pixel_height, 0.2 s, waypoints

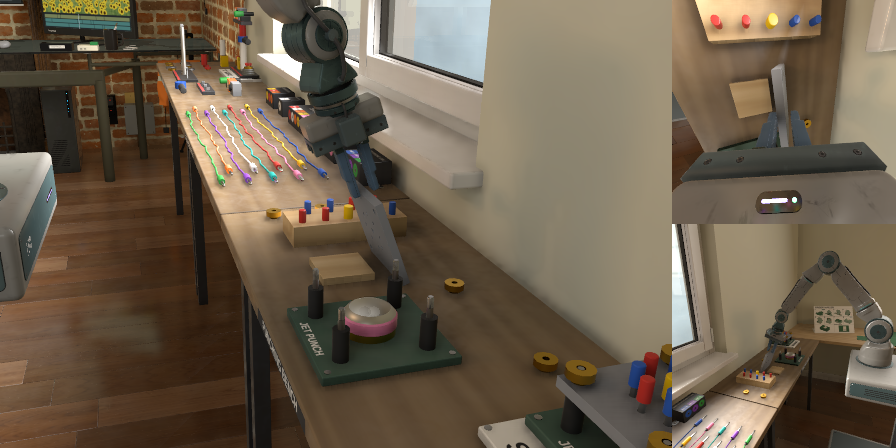R 44 292 937, 32 94 9, 90 -33 28, 19. Base. Camera 428, 1 35 94, 100 -2 0

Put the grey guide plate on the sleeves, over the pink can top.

R363188131500500500499 B500500500
